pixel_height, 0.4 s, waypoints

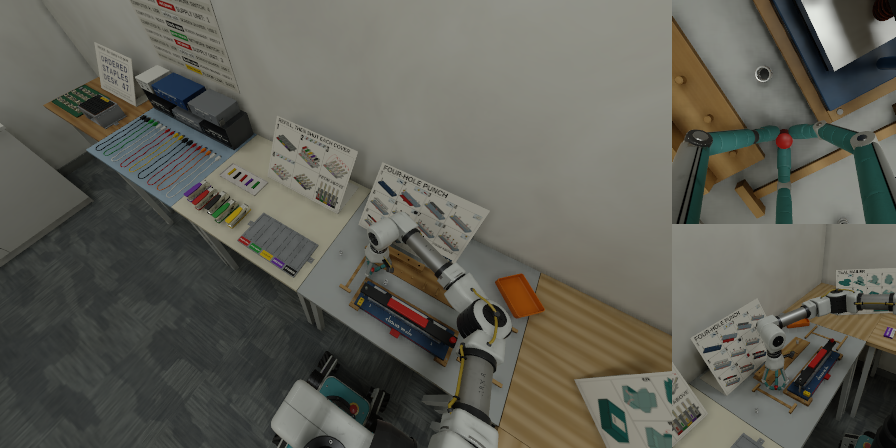R 143 1034 431, 0 100 0, -100 0 5, 12, tips 0 -12 198, 11 6 198, -11 7 198. Base. Camera 1045, 0 85 53, 100 0 0

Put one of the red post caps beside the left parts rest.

R372269012500500500505t500496500i503501500m498502500
